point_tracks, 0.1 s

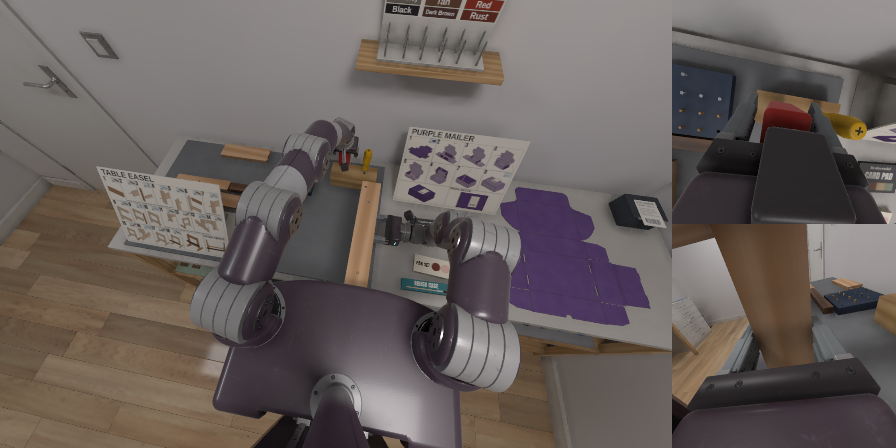R 101 9 899, -98 -15 9, 17 -86 48, 70. L 37 -278 990, 8 -1 100, 98 16 -8, 71. Base. Head 10 62. Camera 926, 0 -47 -88
0: (398.5, 230.6, 0.887)
1: (362.3, 236.9, 0.877)
2: (365.4, 214.7, 0.920)
10: (343.0, 141.0, 0.871)
11: (356.2, 152.2, 0.987)
12: (332.8, 149.1, 0.994)
base: (0.000, 0.000, 0.000)
head: (0.168, 1.083)

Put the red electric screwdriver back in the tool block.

0: (399.3, 229.5, 0.874)
1: (363.0, 233.4, 0.860)
2: (365.3, 215.8, 0.910)
10: (342.5, 139.5, 0.852)
11: (357.0, 151.2, 0.967)
12: (331.3, 147.8, 0.975)
head: (0.170, 1.083)
